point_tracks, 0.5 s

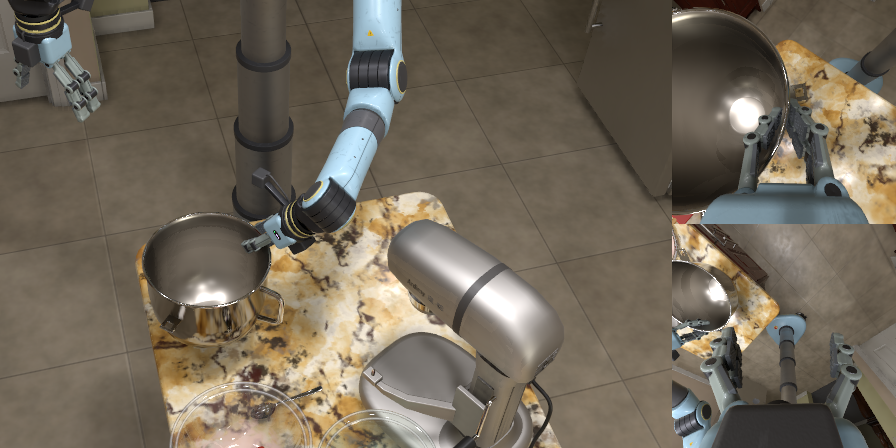R -438 -195 1543, -5 66 75, -88 -39 28, 104. L -148 34 1716, -60 27 75, 58 -49 64, 4. Camera 1506, 5 -66 -75
0: (41.7, 37.3, 1.453)
1: (86.7, 112.9, 1.525)
2: (23.4, 84.7, 1.560)
10: (288.6, 223.9, 1.625)
11: (254.1, 239.1, 1.723)
12: (245.2, 246.1, 1.708)

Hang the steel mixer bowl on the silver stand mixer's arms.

0: (41.9, 36.2, 1.453)
1: (86.9, 111.9, 1.526)
2: (23.7, 83.8, 1.561)
10: (300.8, 234.4, 1.599)
11: (276.1, 246.0, 1.708)
12: (266.1, 249.2, 1.698)
